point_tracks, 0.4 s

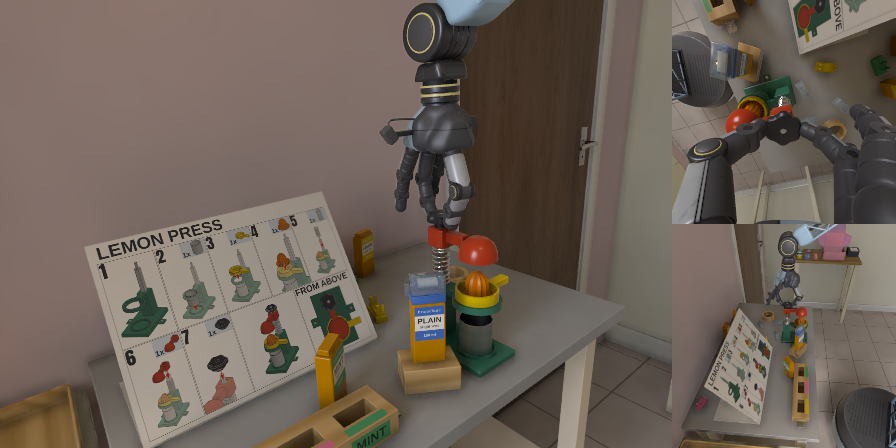R 176 -21 736, 8 95 30, -28 -26 92, 37, tips 0 -32 175, 30 94 176, 0 28 177, -30 97 175. Base. Camera 456, -8 -95 -30
0: (439.2, 138.5, 0.700)
1: (448.6, 214.8, 0.710)
2: (431.5, 206.6, 0.762)
3: (0.000, -0.032, 0.175)
4: (0.030, 0.094, 0.176)
5: (0.000, 0.028, 0.177)
6: (-0.030, 0.097, 0.175)
base: (0.000, 0.000, 0.000)

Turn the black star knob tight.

0: (439.6, 138.0, 0.700)
1: (436.3, 213.6, 0.718)
2: (443.2, 206.8, 0.754)
3: (0.000, -0.003, 0.164)
5: (0.000, -0.015, 0.157)
6: (-0.030, 0.096, 0.176)
